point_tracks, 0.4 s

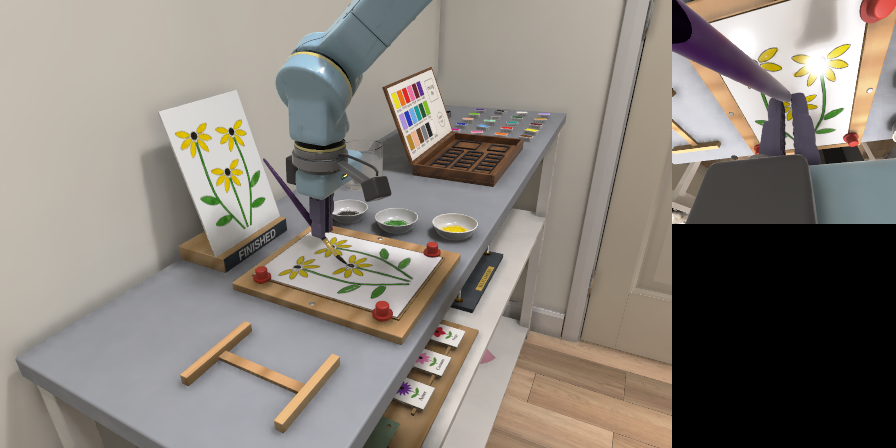R -21 3 648, -1 87 48, 51 -41 76, 7. Camera 355, -5 -90 -44
0: (319.1, 139.5, 0.590)
1: (314.1, 229.6, 0.637)
2: (324.9, 221.2, 0.658)

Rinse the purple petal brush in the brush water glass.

0: (324.6, 139.2, 0.589)
1: (320.4, 228.3, 0.639)
2: (328.3, 222.1, 0.654)
